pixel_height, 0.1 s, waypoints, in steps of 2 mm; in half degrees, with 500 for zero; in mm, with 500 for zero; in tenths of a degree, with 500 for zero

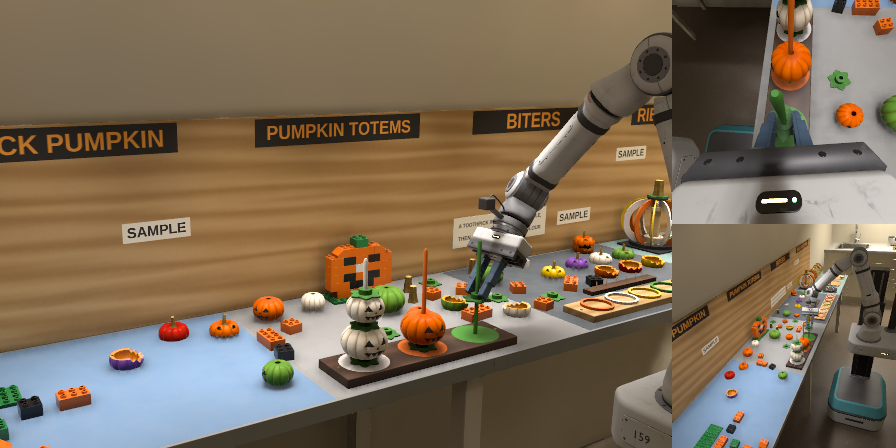R 276 426 1320, -48 78 -40, -64 -1 77, 22. Base. Camera 1334, 0 22 98, 100 -1 0

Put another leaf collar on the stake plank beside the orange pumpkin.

R476301442500502500495 B500500500
